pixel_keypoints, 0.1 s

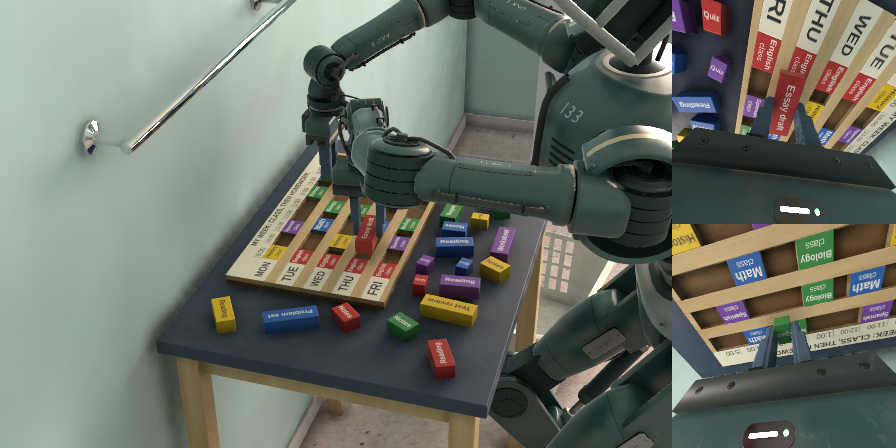R -13 -106 1920, 4 86 52, -32 50 -81, 20. L 56 7 1732, 4 85 52, -97 -9 21, 29. Base. Camera 983, -3 -85 -52

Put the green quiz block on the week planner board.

R485331513490411510484421514 L529414512521503512541507512 B500500500
